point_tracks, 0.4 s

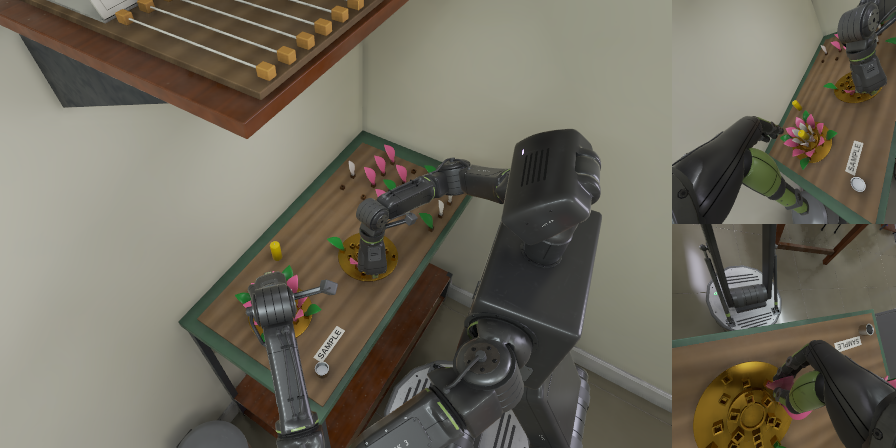R 109 112 1336, -5 18 98, 13 98 -18, 4, tips 14 34 124, 23 52 126, 7 54 125, -10 43 56, -22 42 51. L -113 179 996, 4 63 78, 31 73 -61, 96, tips 15 12 123, 21 -106 124, 4 -106 125, -13 -107 122, -28 -104 102. Base. Camera 1192, -4 -63 -78
0: (379.1, 257.4, 1.219)
1: (372.4, 258.0, 1.338)
2: (373.6, 266.2, 1.334)
3: (0.014, 0.034, 0.124)
4: (0.023, 0.052, 0.126)
5: (0.007, 0.054, 0.125)
6: (-0.010, 0.043, 0.056)
7: (-0.022, 0.042, 0.051)
10: (273.6, 276.4, 0.903)
11: (288.7, 330.4, 0.961)
12: (275.4, 284.7, 1.031)
13: (0.015, 0.012, 0.123)
14: (0.021, -0.106, 0.124)
15: (0.004, -0.106, 0.125)
16: (-0.013, -0.107, 0.122)
17: (-0.028, -0.104, 0.102)
base: (0.000, 0.000, 0.000)

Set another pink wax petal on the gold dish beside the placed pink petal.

0: (379.1, 259.0, 1.225)
1: (372.5, 260.1, 1.345)
2: (373.5, 267.0, 1.341)
3: (0.017, 0.049, 0.120)
4: (0.021, 0.043, 0.122)
5: (0.006, 0.049, 0.122)
7: (-0.021, 0.042, 0.051)
10: (273.6, 276.5, 0.903)
11: (288.7, 330.5, 0.960)
12: (275.4, 284.8, 1.031)
